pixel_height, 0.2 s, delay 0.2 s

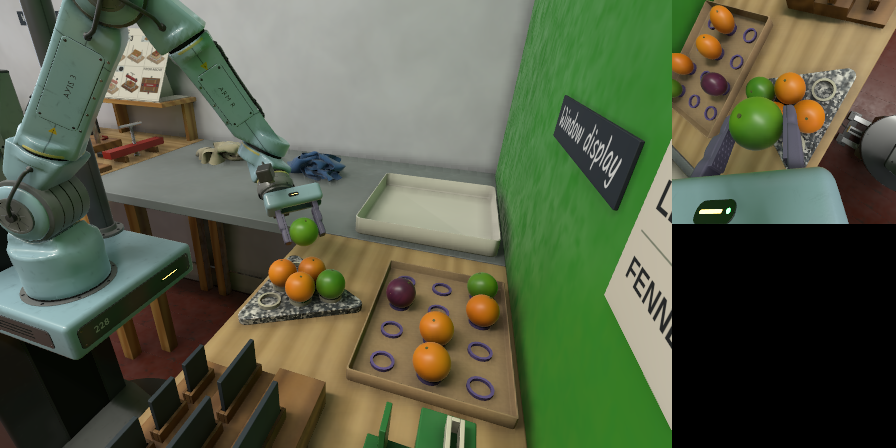R -75 314 571, 32 63 -70, -94 12 -32, 51. Base. Camera 426, 1 45 89, 100 -2 0

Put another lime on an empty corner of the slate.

R280244072497504488499 B500500500
